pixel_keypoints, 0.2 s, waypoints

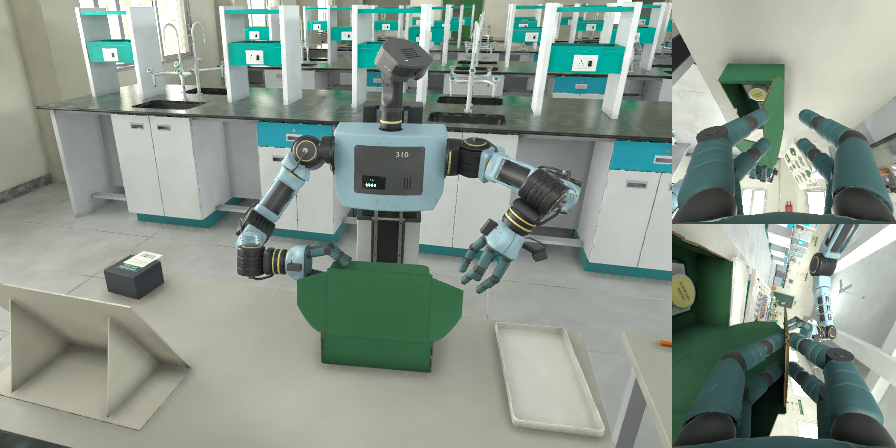R 19 95 1148, 99 5 -13, 3 -99 -16, 1, tips 18 -6 131, 19 11 132, -19 9 132, -19 -8 130. L 282 109 1031, -49 77 42, -15 40 -91, 30, tips 18 23 131, 19 -23 131, -19 -23 131, -19 23 131. Base. Camera 771, -1 -92 -40

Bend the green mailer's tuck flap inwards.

R455553492507569497507546487t500483500i500514499m500515499r500482500 L671511500636587497634568503t500500500i500500500m500499500r500501500 B500500500
